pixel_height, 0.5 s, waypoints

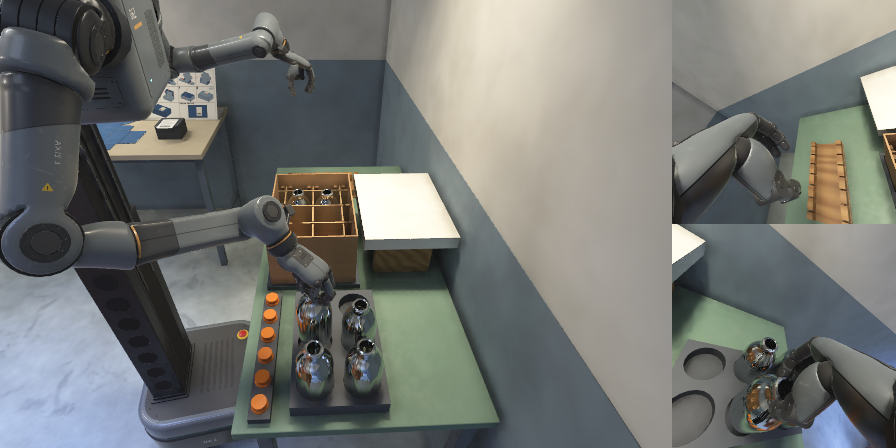R -43 615 542, 0 100 0, 90 0 -45, 31, tips 17 21 123, 25 68 124, 6 70 124, -13 41 58. L -116 379 1253, 0 100 0, -79 1 -61, 44, tips 17 -16 124, 26 -77 124, 6 -77 125, -13 -40 66. Base. Camera 832, 1 61 79, 100 -1 0

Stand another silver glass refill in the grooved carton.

R321232328500478500485t502521495i499490498m500489497r500502498 L300089453500500500501t500500500i500500500m500499500r500500500 B500500501
